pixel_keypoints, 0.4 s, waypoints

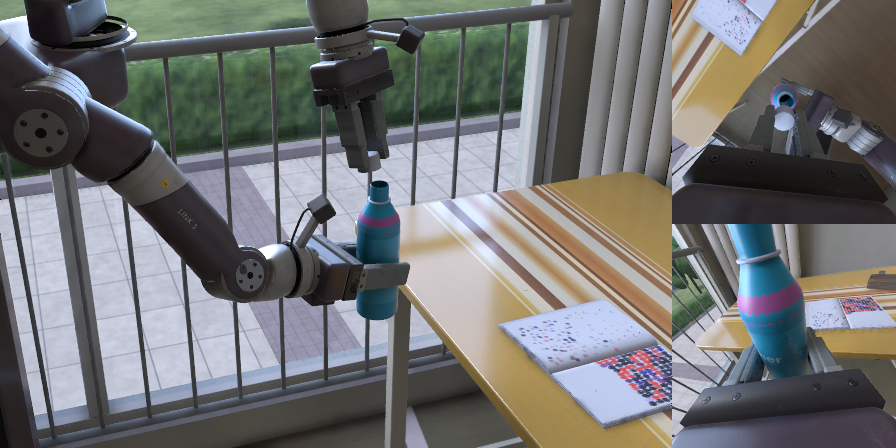R 62 51 1201, 81 -2 59, 55 38 -74, 55. L 39 -87 1140, 20 94 29, -65 35 -68, 28. Camera 720, 0 -89 -45

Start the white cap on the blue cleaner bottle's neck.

R471564500532542497562573503 L519261495532409503543401487
